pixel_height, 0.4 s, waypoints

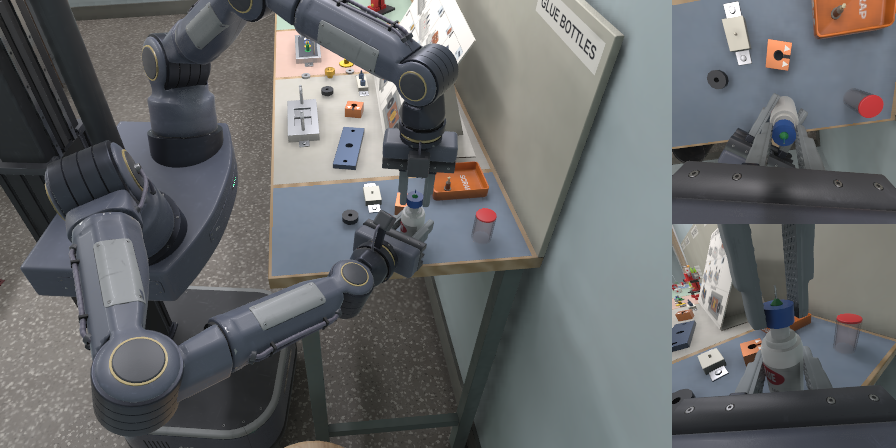R 120 639 663, 56 17 81, 82 0 -57, 40. L 113 572 654, 0 100 0, 99 0 -16, 27. Base. Camera 681, -2 69 72, 100 3 0

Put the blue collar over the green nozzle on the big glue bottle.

R414221042500500500493 L414199102500500500494 B500500500
